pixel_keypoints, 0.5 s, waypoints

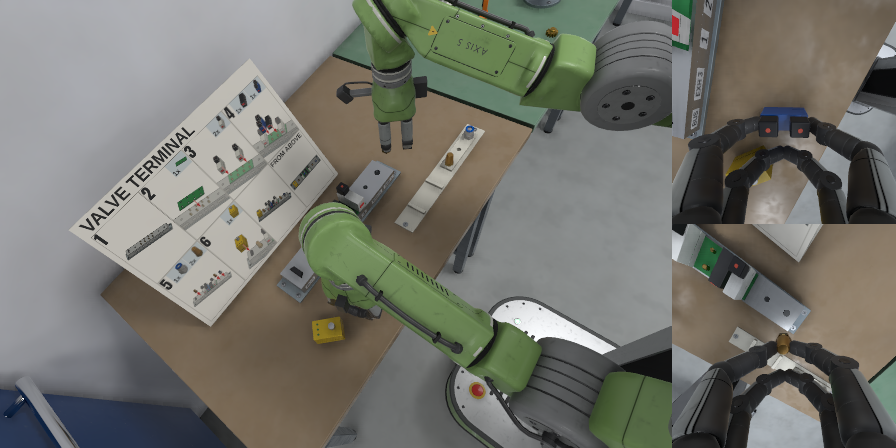R 113 -158 712, 18 47 86, 2 -88 47, 9, tips 18 -13 146, 18 12 146, -18 6 146, -18 -5 146. L 45 139 678, 18 47 86, 93 21 -31, 45, tips 19 30 145, 18 -31 146, -18 -4 144, -18 5 145. Base. Camera 699, -18 -47 -86

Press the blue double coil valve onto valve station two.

R556299500559379503559367497t500509496i500485493m500486493r500515492 L509563431534609444507598439t500464484i500550474m500541466r500458465 B500500500
